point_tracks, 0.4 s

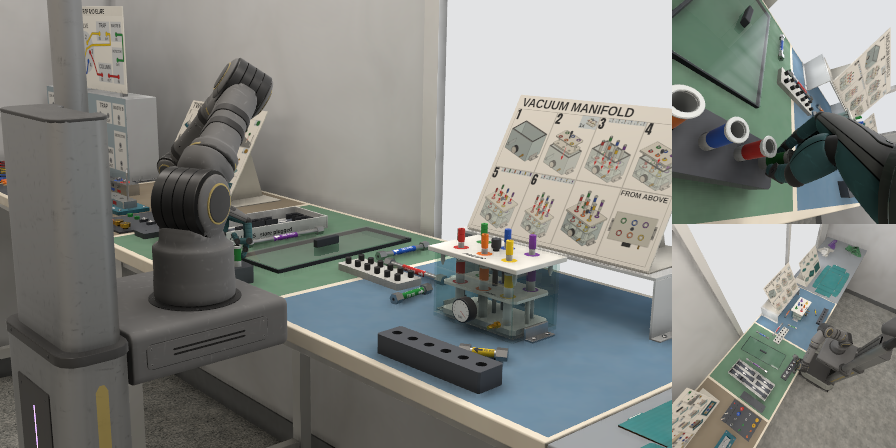R -202 60 1870, 9 100 0, 99 -9 13, 5, tips 12 26 105, 13 51 106, 6 36 62. Base. Camera 553, 0 -97 -23
0: (231.4, 194.1, 1.870)
1: (230.3, 252.9, 1.869)
2: (242.6, 251.8, 1.872)
3: (0.012, 0.026, 0.105)
4: (0.013, 0.051, 0.106)
5: (0.006, 0.036, 0.062)
base: (0.000, 0.000, 0.000)

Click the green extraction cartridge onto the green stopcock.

0: (231.3, 191.0, 1.868)
1: (231.5, 249.8, 1.867)
2: (241.3, 248.9, 1.870)
3: (0.014, 0.039, 0.100)
4: (0.015, 0.038, 0.101)
5: (0.006, 0.036, 0.059)
